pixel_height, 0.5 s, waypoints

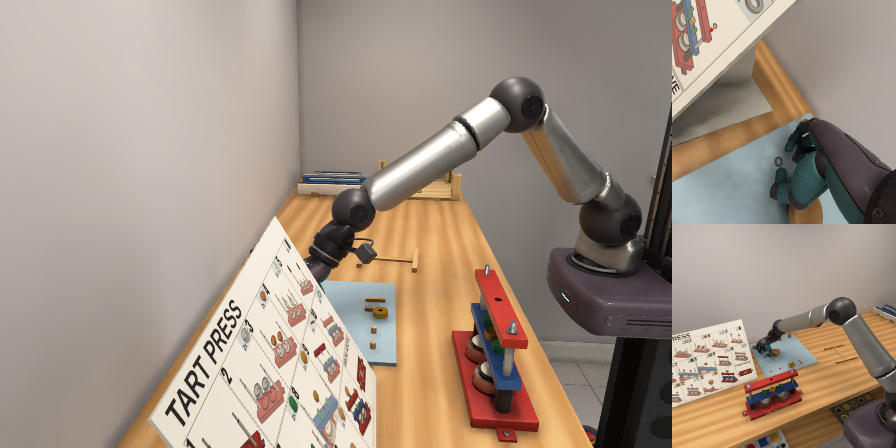R -65 468 774, 1 100 0, -91 1 -42, 14, tips 17 26 106, 17 67 107, 6 44 74, -10 40 66, -21 39 59. Base. Camera 488, 0 32 95, 100 0 0

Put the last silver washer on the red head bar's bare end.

R297344000500500501501t500499500i500500500m500500499r500500500l500500500 B500500500
